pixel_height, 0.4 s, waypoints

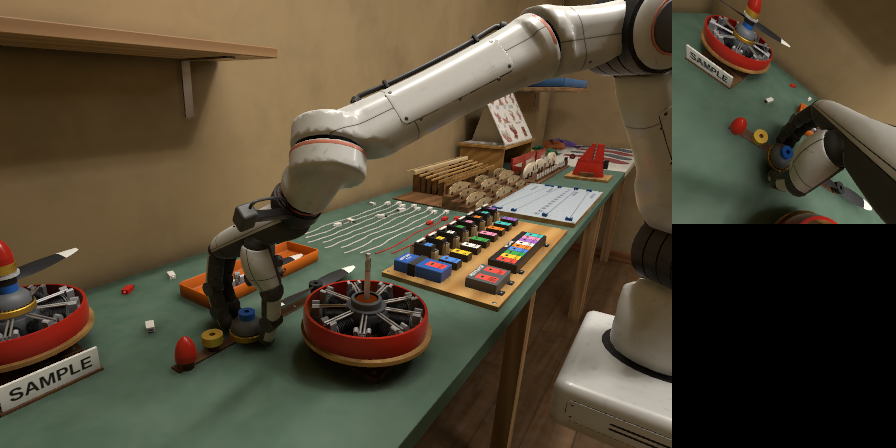R -124 323 554, 1 100 0, -78 0 62, 52, tips 21 29 177, 34 102 178, 9 103 178, -14 57 94, -30 55 85. Base. Camera 334, 0 29 96, 100 -1 0

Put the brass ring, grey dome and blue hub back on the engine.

R247322010500500500480t501512498i499495499m500495499r500500496l501500496
